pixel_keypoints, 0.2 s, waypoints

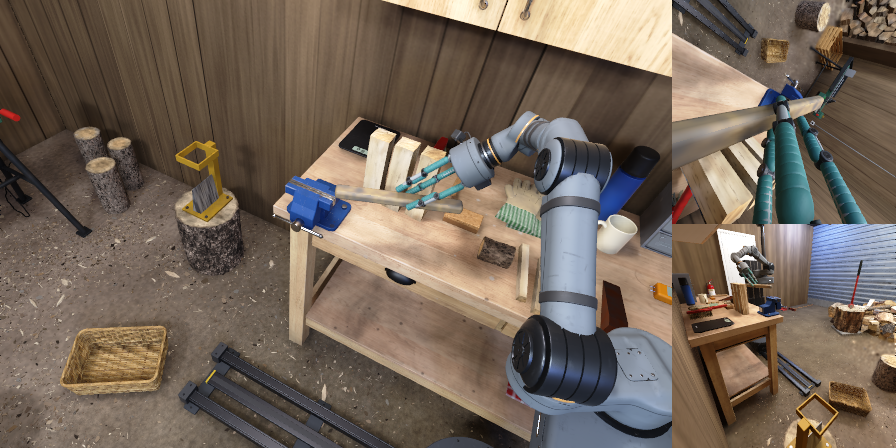R 179 -72 1007, -76 39 52, -41 33 -85, 42. Base. Camera 1753, 9 -69 -72

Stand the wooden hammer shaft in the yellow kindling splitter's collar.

R610410466568440465562449472
